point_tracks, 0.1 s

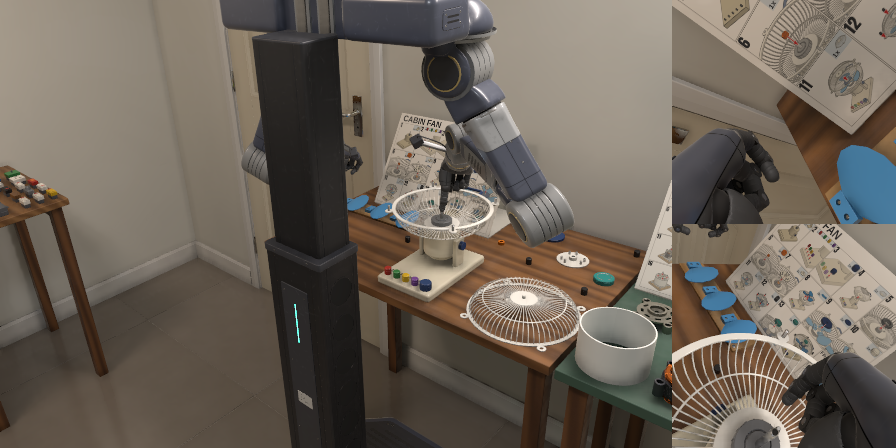R 266 -60 1502, -9 88 46, 20 -44 88, 39, tips 15 10 124, 15 84 126, 6 44 74, -10 40 66, -21 39 59. L 30 -148 1933, -14 78 61, -72 35 -61, 27, tips 16 -18 106, 16 -76 107, 7 -44 74, -10 -40 66, -22 -39 59. Base. Camera 811, -6 -90 -44
0: (451.1, 153.6, 1.447)
1: (441.6, 203.7, 1.476)
2: (442.8, 194.1, 1.528)
3: (0.015, 0.010, 0.124)
4: (0.015, 0.084, 0.126)
5: (0.006, 0.044, 0.074)
6: (-0.010, 0.040, 0.066)
7: (-0.021, 0.039, 0.059)
10: (350.2, 144.5, 1.860)
11: (339.2, 178.9, 1.919)
12: (349.5, 174.5, 1.947)
13: (0.016, -0.018, 0.106)
14: (0.016, -0.076, 0.107)
15: (0.007, -0.044, 0.074)
16: (-0.010, -0.040, 0.066)
17: (-0.022, -0.039, 0.059)
base: (0.000, 0.000, 0.000)

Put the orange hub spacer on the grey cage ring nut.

0: (450.7, 149.7, 1.443)
1: (441.3, 200.0, 1.473)
2: (442.4, 190.5, 1.525)
3: (0.014, 0.009, 0.125)
4: (0.015, 0.084, 0.125)
7: (-0.021, 0.039, 0.060)
10: (350.1, 144.4, 1.860)
11: (339.1, 178.8, 1.919)
12: (349.4, 174.4, 1.947)
16: (-0.010, -0.040, 0.067)
17: (-0.021, -0.040, 0.059)
